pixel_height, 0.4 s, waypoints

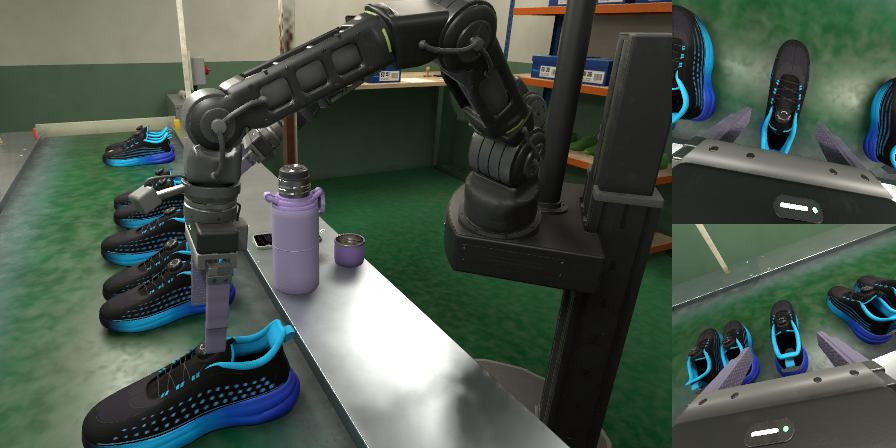R -271 337 1114, -75 64 -17, -23 0 97, 110. L -169 363 561, -10 99 -5, -39 0 92, 110. Camera 500, 0 38 93, 100 -1 0

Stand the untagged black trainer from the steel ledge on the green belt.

R219177163 L204292174500500500500
